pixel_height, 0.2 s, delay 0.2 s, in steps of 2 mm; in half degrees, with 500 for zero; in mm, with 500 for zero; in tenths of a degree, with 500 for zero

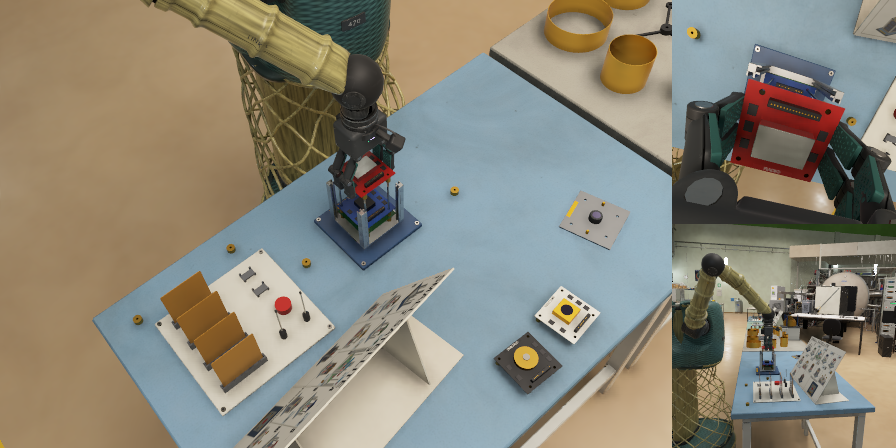R -30 1002 808, 0 100 0, -77 0 -64, 83. Base. Camera 2056, -7 82 57, 100 8 0

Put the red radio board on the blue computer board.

R363175522500500500490 B500500500
